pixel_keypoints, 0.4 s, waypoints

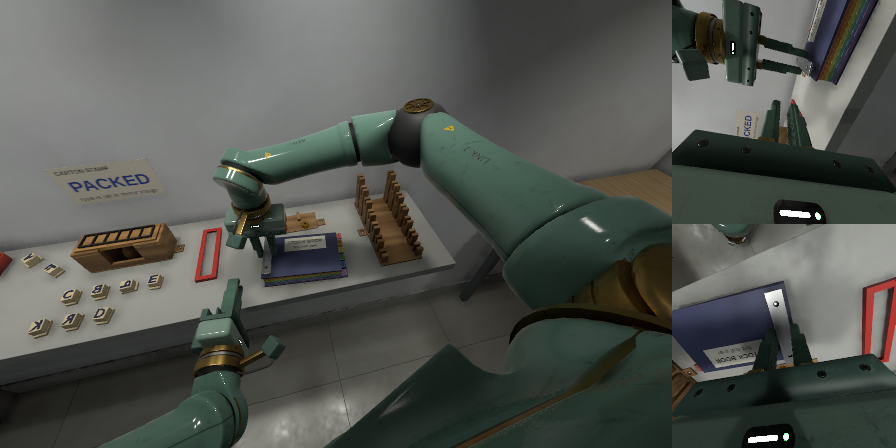R -158 61 575, 0 70 72, -99 9 -9, 19. L -193 124 481, -15 -64 76, 2 76 65, 12. Base. Head -33 46. Camera 514, 0 -70 -72

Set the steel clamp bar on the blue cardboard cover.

R419487515436542511427544514 L387691499401602500396587500 B500500500
